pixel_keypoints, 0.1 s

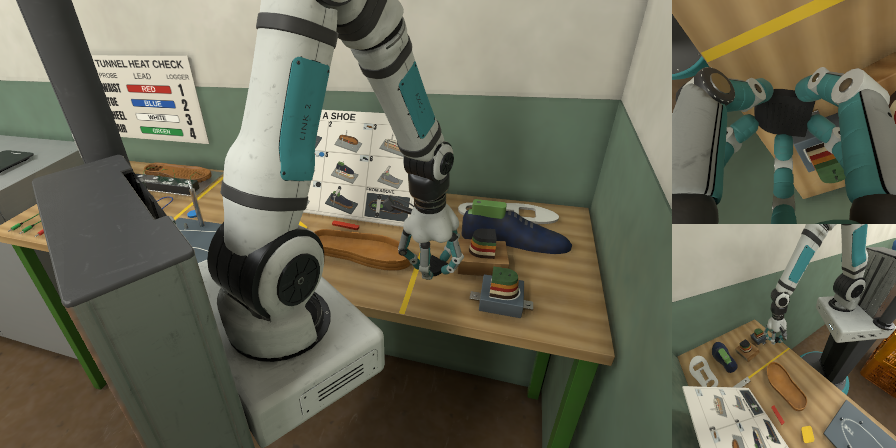R 202 81 942, 16 78 61, 98 -7 -16, 43, tips 0 -28 147, 27 -9 147, 17 25 147, -18 24 147, -30 -10 147. Camera 692, -8 -84 -54

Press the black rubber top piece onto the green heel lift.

R600479482592551479613540494t500503499i496502499m497496499r502497499l504502498
